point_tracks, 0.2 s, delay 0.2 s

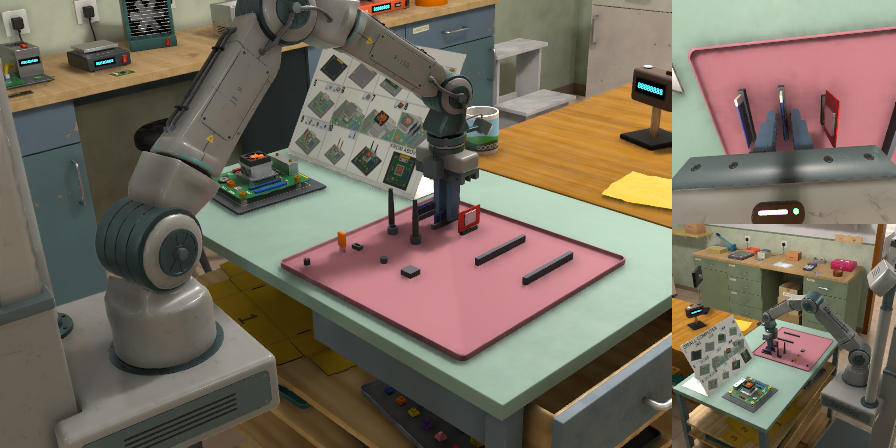R 202 -22 1476, 6 91 41, 65 28 -71, 16. Base. Camera 626, -6 -91 -41
0: (445.7, 148.5, 1.427)
1: (438.3, 208.1, 1.489)
2: (453.1, 213.5, 1.463)
base: (0.000, 0.000, 0.000)

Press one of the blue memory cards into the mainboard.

0: (445.7, 148.0, 1.426)
1: (441.6, 208.8, 1.483)
2: (449.8, 211.8, 1.469)
